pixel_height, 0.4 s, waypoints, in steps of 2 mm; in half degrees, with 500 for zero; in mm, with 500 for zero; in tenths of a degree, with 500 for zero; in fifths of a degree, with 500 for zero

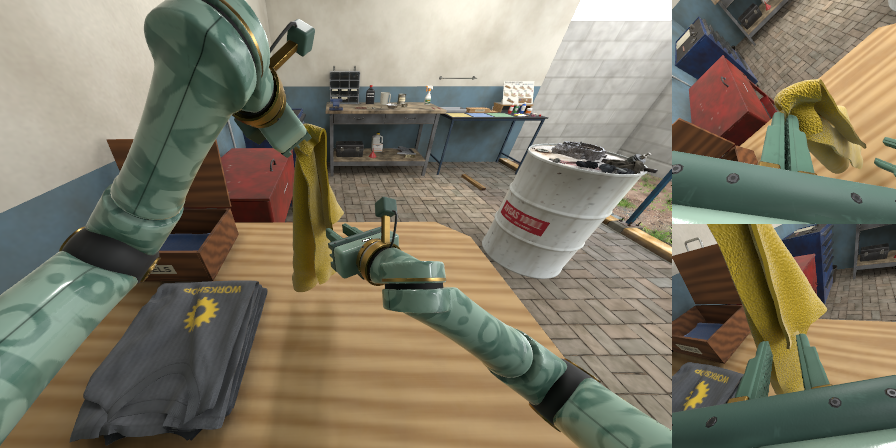R 6 285 362, -44 26 86, 89 2 45, 27. L -75 107 414, 14 54 83, 59 63 -50, 2. Base. Head 0 36. Camera 1395, 0 59 81, 100 0 0

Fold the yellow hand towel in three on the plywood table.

R335229554 L293134644500500500499
